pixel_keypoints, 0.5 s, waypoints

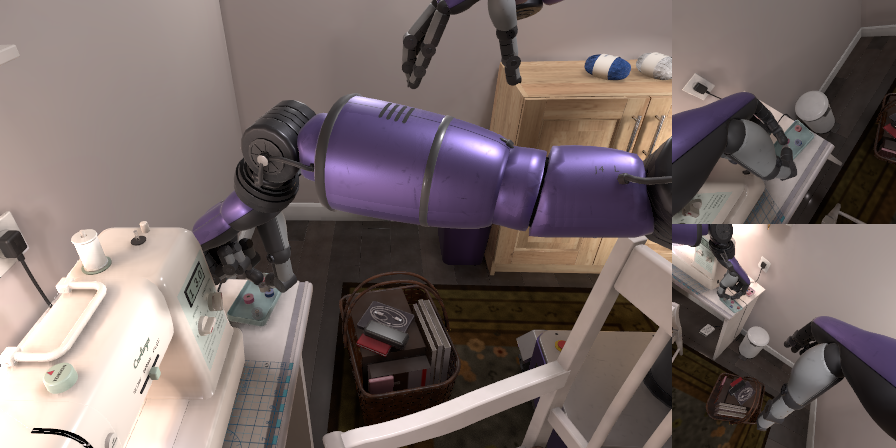R 260 -304 961, 4 82 57, -100 -1 9, 168, tips 26 -19 216, 37 182 218, 7 183 219, -22 184 213, -49 181 180. L -132 111 855, 17 84 51, 85 13 -51, 1, tips 30 -61 195, 31 -98 198, 11 -79 109, -18 -75 98, -39 -74 89. Camera 630, -4 -82 -57

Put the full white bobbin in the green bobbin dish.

Ri500500500r500500500l500500500 L409516509431598511424595507t501493498i501507497m500500500r500499500l501501501
